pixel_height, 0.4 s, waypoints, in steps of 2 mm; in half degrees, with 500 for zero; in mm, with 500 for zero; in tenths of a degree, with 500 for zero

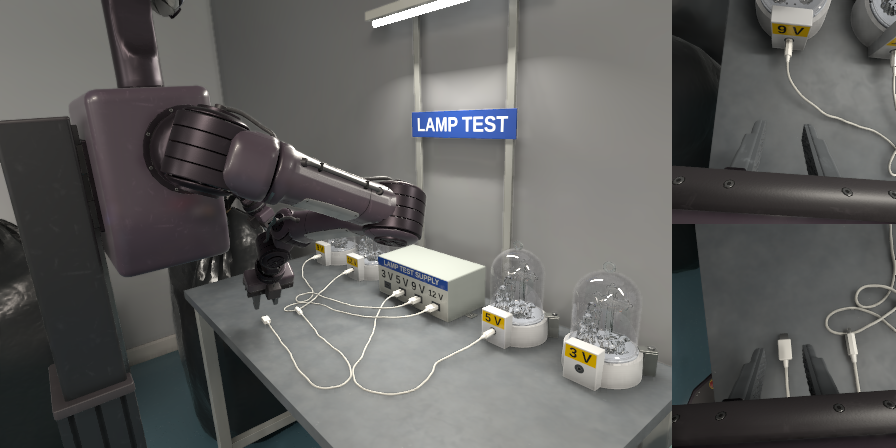R -211 463 1015, -25 82 52, 90 0 43, 37. L -218 399 1344, 37 89 25, 57 -1 -82, 38. Base. Camera 1329, -2 26 96, 100 7 0

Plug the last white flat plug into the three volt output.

R265316409500501500500 L276238465 B500500500
